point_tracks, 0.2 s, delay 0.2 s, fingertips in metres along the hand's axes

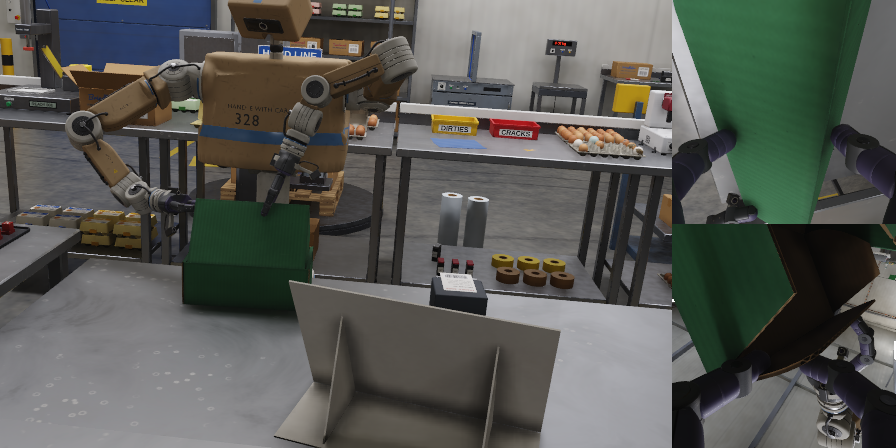R -313 -38 1730, 84 13 -53, 54 -9 83, 19, tips 0 -18 145, 0 18 145. L -167 -35 1702, -40 92 5, 2 7 -100, 65, tips 0 41 146, 0 -41 146. Base. Camera 693, 6 -95 -30
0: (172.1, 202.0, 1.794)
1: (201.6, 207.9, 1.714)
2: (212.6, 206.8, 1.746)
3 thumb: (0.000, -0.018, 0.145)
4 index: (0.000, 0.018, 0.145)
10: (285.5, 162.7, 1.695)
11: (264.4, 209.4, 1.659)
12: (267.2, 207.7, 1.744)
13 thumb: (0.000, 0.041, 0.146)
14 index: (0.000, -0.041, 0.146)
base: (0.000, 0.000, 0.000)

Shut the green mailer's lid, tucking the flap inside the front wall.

0: (172.1, 196.8, 1.802)
1: (203.2, 210.1, 1.733)
2: (210.8, 207.2, 1.754)
3 thumb: (0.000, -0.013, 0.144)
4 index: (0.000, 0.011, 0.144)
10: (285.6, 163.3, 1.696)
11: (264.8, 209.8, 1.665)
12: (267.1, 208.5, 1.738)
14 index: (0.000, -0.039, 0.147)
